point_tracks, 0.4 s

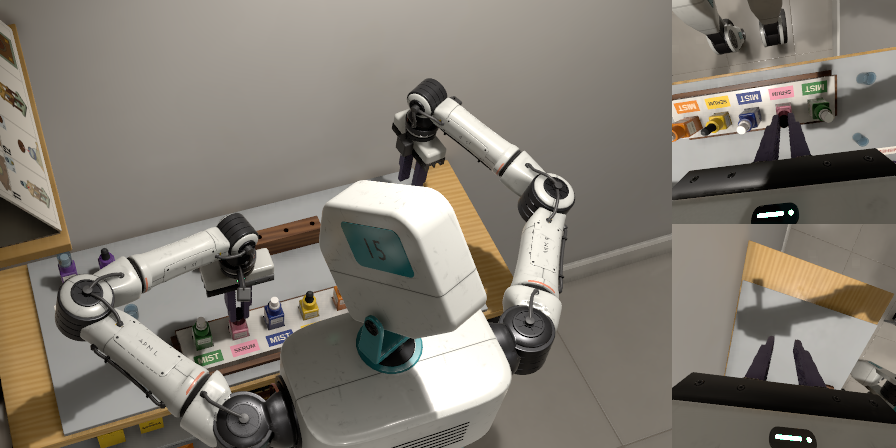R 158 -88 2037, -7 59 80, 49 72 -49, 36. L -192 173 1870, -7 60 80, -94 24 -26, 15. Base. Camera 1728, 7 -59 -80
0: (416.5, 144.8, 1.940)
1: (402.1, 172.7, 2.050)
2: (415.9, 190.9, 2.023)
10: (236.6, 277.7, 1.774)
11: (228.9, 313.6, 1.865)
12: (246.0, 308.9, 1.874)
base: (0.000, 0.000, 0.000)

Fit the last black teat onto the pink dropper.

0: (416.4, 144.8, 1.940)
1: (402.1, 172.6, 2.050)
2: (415.8, 190.8, 2.023)
10: (236.3, 285.0, 1.793)
11: (230.7, 319.6, 1.886)
12: (243.9, 315.9, 1.893)
